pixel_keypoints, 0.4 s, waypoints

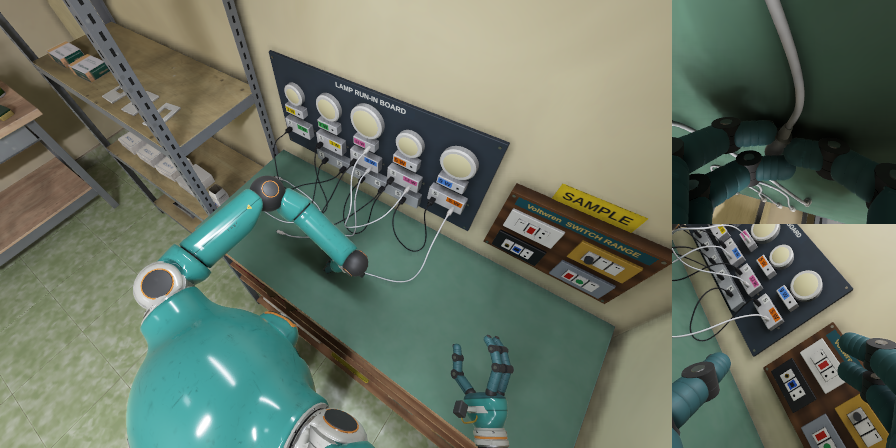R 295 263 720, 1 -87 49, 46 -43 -78, 79, tips 0 -48 146, 12 47 147, -12 48 147. L -7 111 1151, -26 2 97, -64 75 -18, 0, tips 0 9 128, 12 -13 130, -12 0 127. Base. Camera 1024, -7 -55 -83

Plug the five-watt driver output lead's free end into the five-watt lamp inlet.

R648779500618687503656677496t500500500i500500500m500500500 L506550486494549488498542488t500490493i500514494m500503498 B500500500
